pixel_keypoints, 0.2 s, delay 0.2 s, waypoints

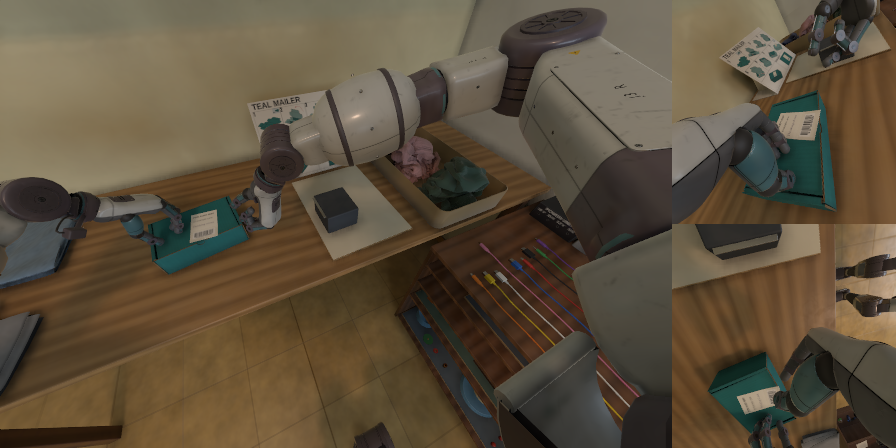R -256 -33 604, -88 8 47, 30 85 43, 9, tips 21 37 153, 23 79 155, 9 55 93. L -480 27 637, 2 63 77, -50 68 -54, 30, tips 20 -32 153, 30 -83 155, 6 -83 155. Base. Camera 592, 0 -65 -76

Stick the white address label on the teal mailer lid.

R435496496399489497403498497t500501500i500497499m500499500 L303471507326522511339507503t501499501i500500500m500500500 B500500500
